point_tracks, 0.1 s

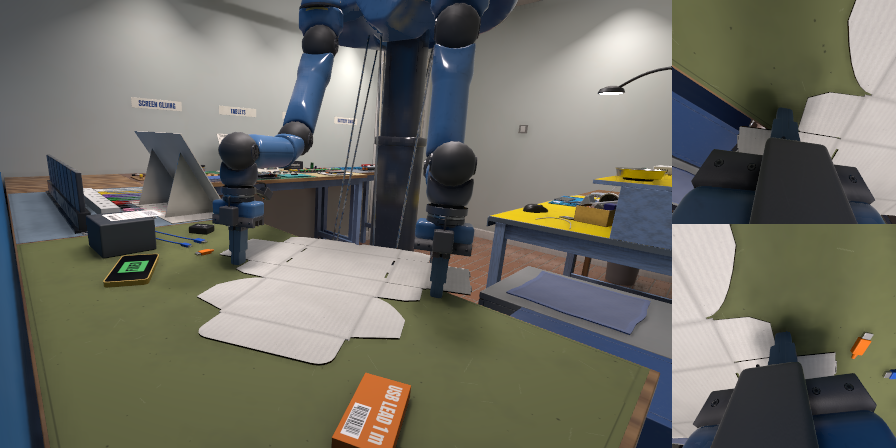R -208 72 765, -6 98 19, -95 -11 28, 0. L 182 117 648, -7 98 18, -95 -12 28, 0. Base. Camera 272, 4 -97 -23
0: (237.7, 201.0, 0.743)
1: (241.6, 257.5, 0.762)
2: (233.4, 256.2, 0.768)
10: (444.0, 222.8, 0.626)
11: (430.1, 287.1, 0.651)
12: (441.5, 289.0, 0.646)
base: (0.000, 0.000, 0.000)

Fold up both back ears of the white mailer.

0: (237.8, 199.5, 0.744)
1: (241.7, 256.0, 0.764)
2: (233.3, 254.7, 0.769)
10: (443.8, 221.4, 0.628)
11: (430.4, 285.7, 0.652)
12: (441.8, 287.5, 0.647)
